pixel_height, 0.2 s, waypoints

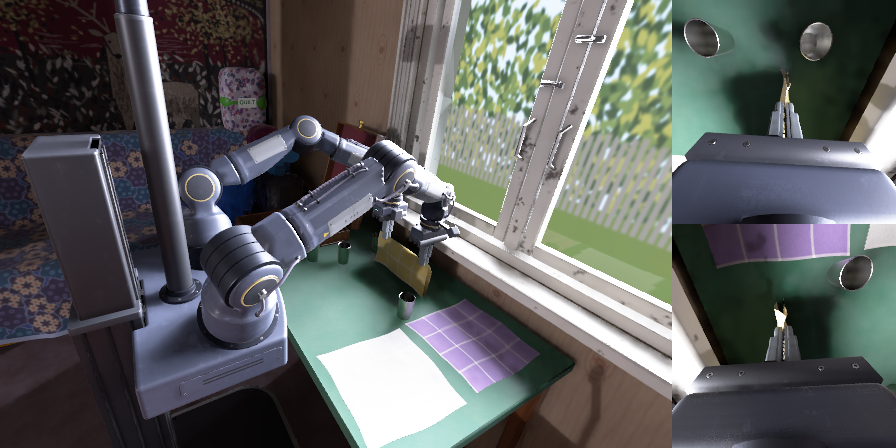R 304 546 872, 0 100 0, -86 0 -51, 2. L 210 546 1029, 0 100 0, 86 0 51, 2. Base. Camera 669, 3 45 89, 100 -6 0

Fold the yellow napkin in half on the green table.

R420261121500501500498 L384235121500501500498 B500500500
